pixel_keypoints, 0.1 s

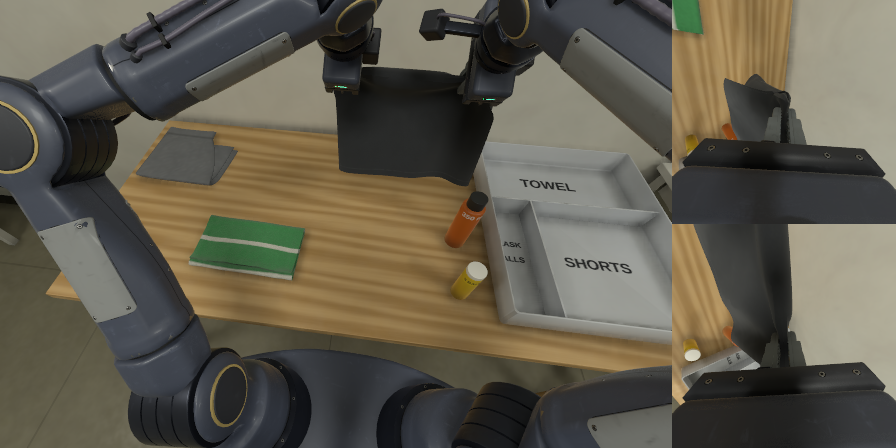R 208 -226 480, 9 -12 99, 10 -99 -13, 11. L 21 -247 494, 9 -11 99, 10 -99 -12, 8. Base. Head 8 55. Camera 778, 0 -57 -82

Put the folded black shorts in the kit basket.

R664235499628300498631274500 L508218498513262499512284498 B500446501 E499500
